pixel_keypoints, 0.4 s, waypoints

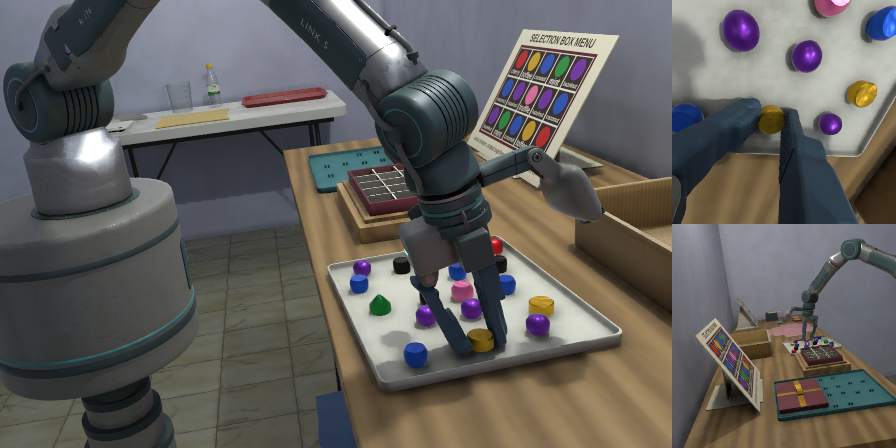R 169 117 678, 33 88 34, 93 -36 1, 26. Base. Camera 376, -11 -94 -33

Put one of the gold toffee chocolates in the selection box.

R623499493635653493670633493 B500500500
